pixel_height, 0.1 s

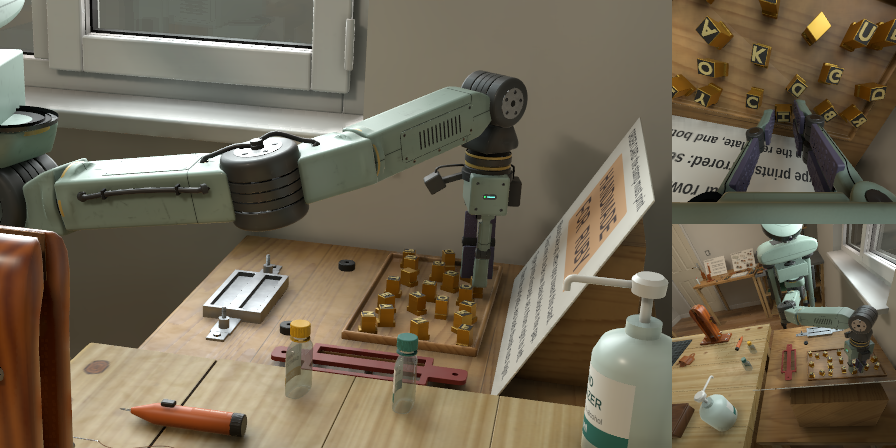R 223 542 1481, 0 100 0, 0 0 100, 24. Base. Camera 585, 1 31 95, 100 -4 0

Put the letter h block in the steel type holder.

R478270041500500500500 B500500500
